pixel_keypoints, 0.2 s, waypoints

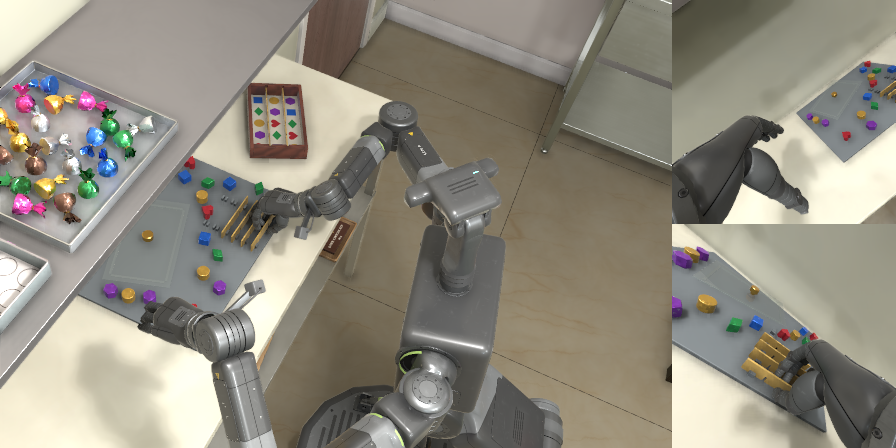R -168 6 1852, -32 53 79, -86 -51 -1, 13, tips 15 33 124, 24 61 126, 6 61 126, -10 40 66, -21 39 59. L -275 192 1386, -15 46 87, 81 57 -16, 96, tips 15 12 123, 21 -106 124, 4 -106 125, -13 -107 122, -28 -104 102. Base. Camera 1495, 13 -62 -77

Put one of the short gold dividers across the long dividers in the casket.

R436457500432505500424499501t500505500i500494500m500494500r500500500l500500499 L345620500372686500323630500 B500500500
